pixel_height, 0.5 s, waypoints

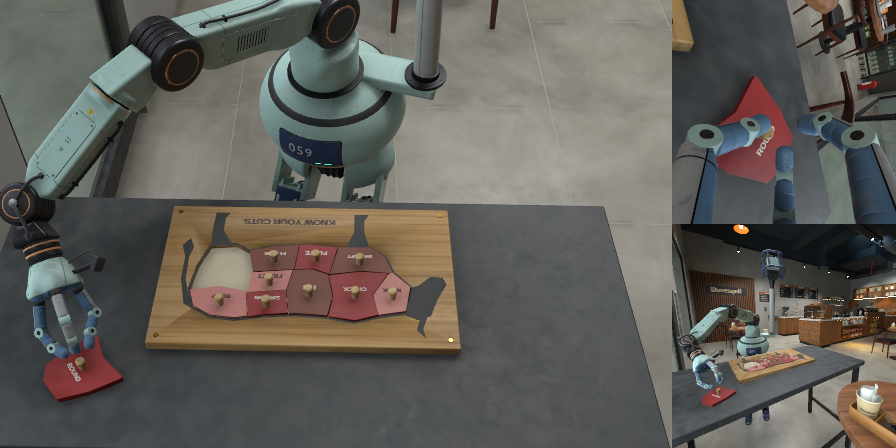R -433 1141 762, 35 58 -74, -66 -41 -63, 30, tips 0 -23 147, 20 11 147, -20 12 147. Base. Camera 1194, 0 74 67, 100 0 0

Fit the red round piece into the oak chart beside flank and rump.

R079359025500500500499i500500500m500500500 B500500500
